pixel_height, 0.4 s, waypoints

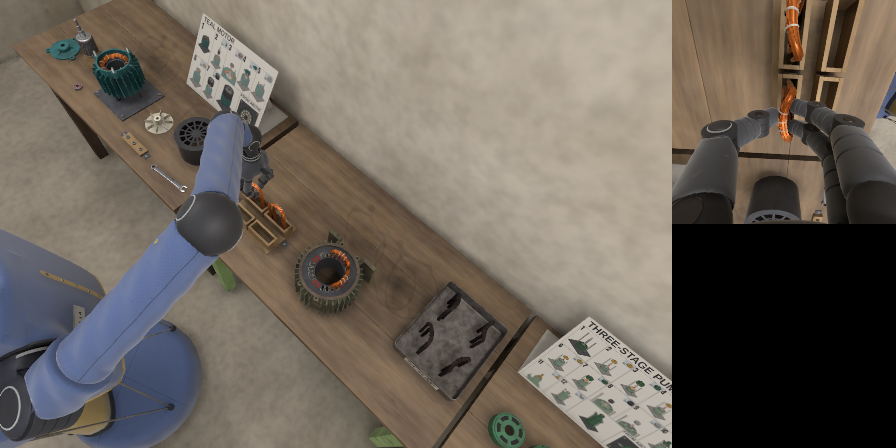R -169 1235 785, 1 100 0, -69 1 -73, 10, tips 0 -17 176, 15 16 178, -15 15 178. Base. Camera 1360, 7 88 47, 100 -8 0

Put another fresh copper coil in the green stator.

R256186130500500500490t500516493i500487495m500488495 B500500500
